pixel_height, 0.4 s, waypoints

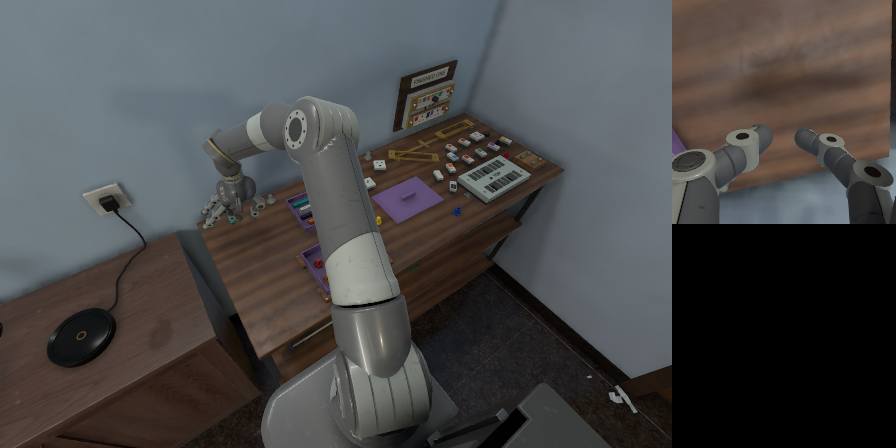R -303 753 674, -4 100 6, -97 -3 -25, 21, tips 0 -23 176, 30 124 158, 0 21 178, -30 125 157. Base. Camera 843, 0 76 65, 100 0 0

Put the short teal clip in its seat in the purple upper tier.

R226206072502461500501t500500500i500502498m500501500r500500501 B500500500
